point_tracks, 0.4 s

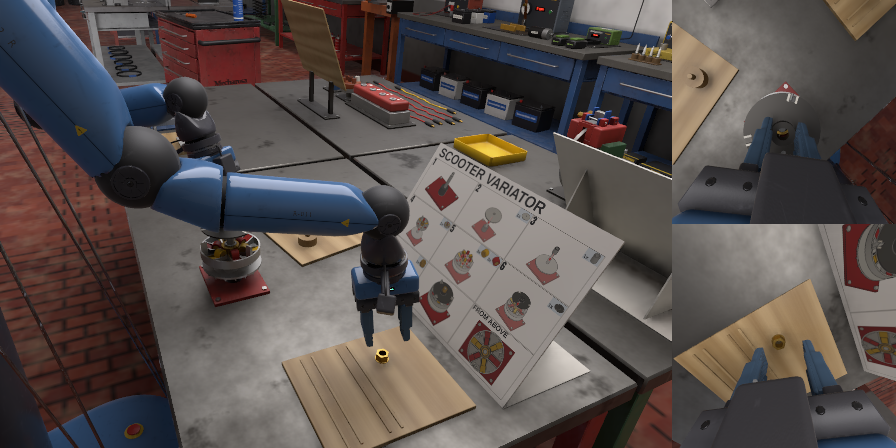R 82 176 791, 8 86 51, 99 -13 7, 49. L -203 -16 929, 27 91 32, -47 42 -78, 31. Base. Camera 599, 4 -87 -49
0: (383.4, 271.7, 0.730)
1: (364.5, 334.9, 0.788)
2: (406.3, 328.5, 0.793)
10: (205.6, 154.5, 0.890)
11: (219.2, 220.3, 0.909)
12: (236.4, 209.4, 0.949)
base: (0.000, 0.000, 0.000)

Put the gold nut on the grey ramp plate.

0: (385.2, 274.2, 0.733)
1: (364.7, 335.7, 0.793)
2: (405.3, 333.2, 0.793)
10: (206.6, 159.0, 0.894)
11: (221.4, 223.5, 0.916)
12: (235.9, 214.2, 0.950)
